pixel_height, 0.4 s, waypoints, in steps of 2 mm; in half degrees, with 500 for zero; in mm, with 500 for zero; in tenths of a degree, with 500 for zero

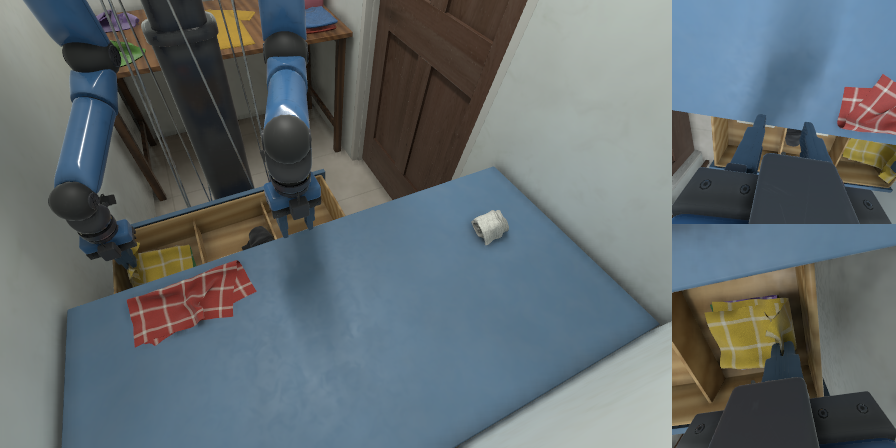R -490 710 416, -1 100 0, -91 -1 -41, 3. L -70 552 415, -1 100 0, -91 -1 -40, 44. Base. Camera 1444, 2 79 61, 100 -2 0

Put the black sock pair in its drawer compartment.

R152259355500500499497 L295225446 B500500500
